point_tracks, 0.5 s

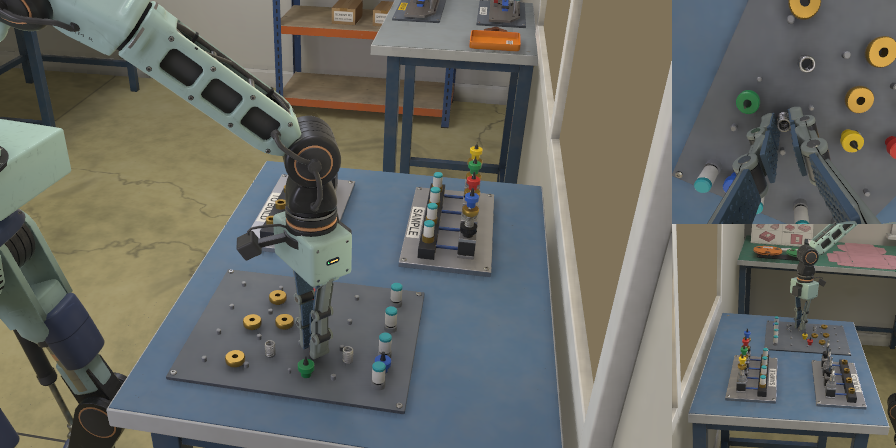R -30 155 1011, 0 86 51, -55 -43 72, 14. Base. Camera 673, 0 -86 -51
0: (311.5, 263.9, 0.950)
1: (319.7, 343.8, 0.999)
2: (306.6, 330.6, 1.023)
base: (0.000, 0.000, 0.000)

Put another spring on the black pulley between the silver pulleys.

0: (312.1, 233.7, 0.954)
1: (318.5, 314.3, 1.004)
2: (309.2, 302.9, 1.026)
